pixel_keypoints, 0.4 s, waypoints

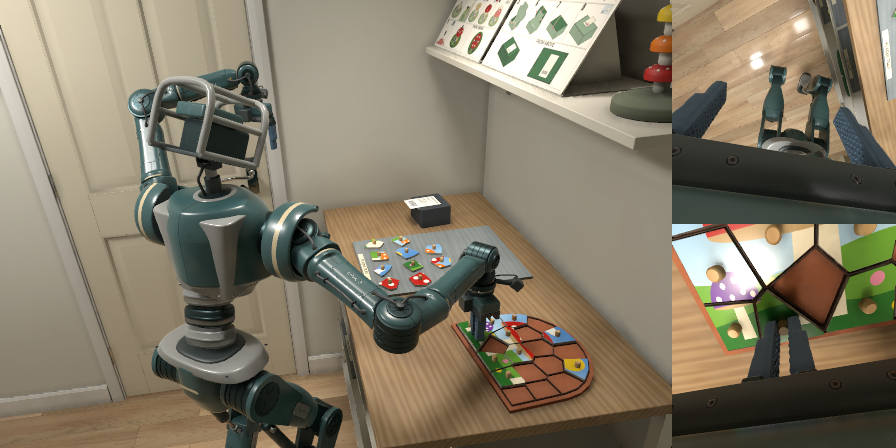R 340 261 1225, 7 90 43, 21 41 -89, 10. L -238 -246 1553, 7 89 44, 85 17 -49, 110. Base. Camera 834, -7 -89 -44

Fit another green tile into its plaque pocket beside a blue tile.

R642599501637658498641666505 L416320500 B500500501
